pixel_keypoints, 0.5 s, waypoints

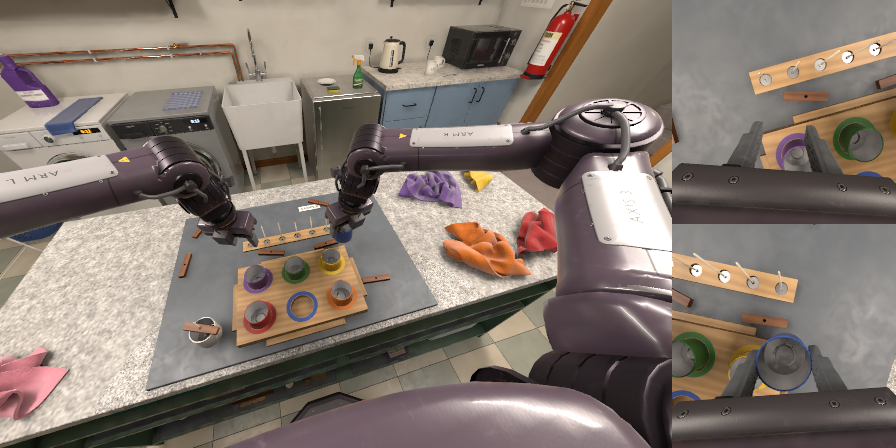R 19 13 642, -14 49 86, 84 -40 36, 54. L -244 46 601, 3 49 87, 100 6 -6, 47. Base. Camera 599, 0 -68 -73

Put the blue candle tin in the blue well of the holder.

R486521344471562368492545370 L388457614412500586398498583 B500500500
